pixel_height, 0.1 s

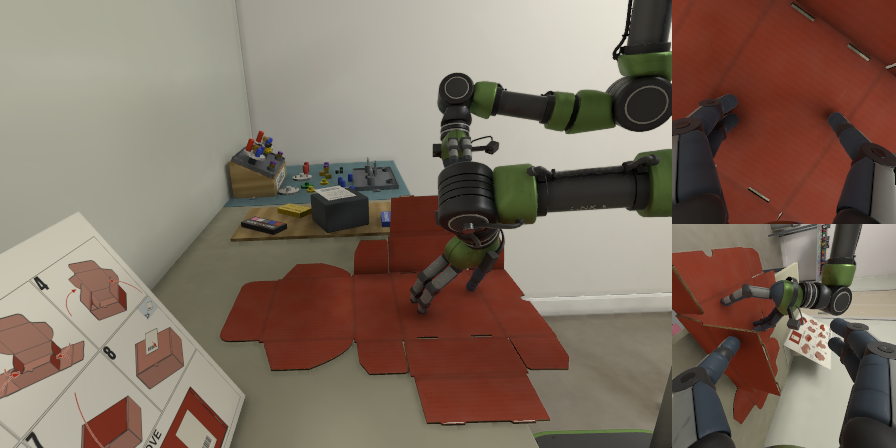R 218 219 765, -18 35 -92, -7 -94 -34, 99, tips 0 -59 145, 12 58 147, -12 58 147. L 171 377 637, -23 91 35, 88 4 47, 101, tips 0 59 146, 12 -58 147, -12 -59 146. Base. Camera 399, -2 35 94, 100 6 0

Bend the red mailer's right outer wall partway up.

R464187181499500500499t500502500i500500500m500500500 L447294016500500500501t500502499i500500500m500500501 B500500500
